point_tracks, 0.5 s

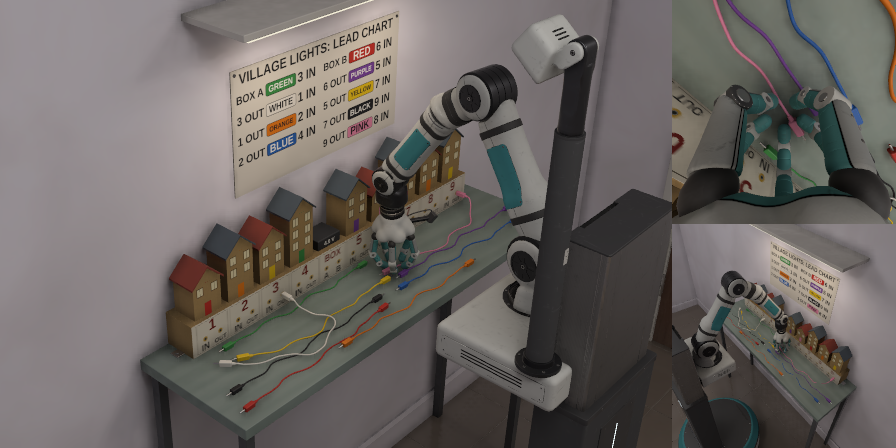R 147 95 2525, 7 81 58, -69 46 -56, 33, tips 0 -25 146, 23 -8 146, 15 20 146, -14 19 146, -24 -7 145. Base. Camera 2229, 1 -86 -50
0: (392.0, 222.0, 2.455)
1: (400.9, 255.9, 2.540)
2: (387.0, 266.2, 2.510)
3: (0.000, -0.025, 0.146)
4: (0.023, -0.008, 0.146)
5: (0.015, 0.020, 0.146)
6: (-0.014, 0.019, 0.146)
7: (-0.024, -0.007, 0.145)
base: (0.000, 0.000, 0.000)

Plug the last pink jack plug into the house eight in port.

0: (391.2, 223.0, 2.454)
1: (396.2, 260.0, 2.530)
2: (390.3, 264.3, 2.517)
3: (0.000, -0.008, 0.142)
4: (0.003, -0.002, 0.140)
5: (0.003, 0.003, 0.139)
6: (-0.002, 0.003, 0.139)
7: (-0.004, -0.002, 0.139)
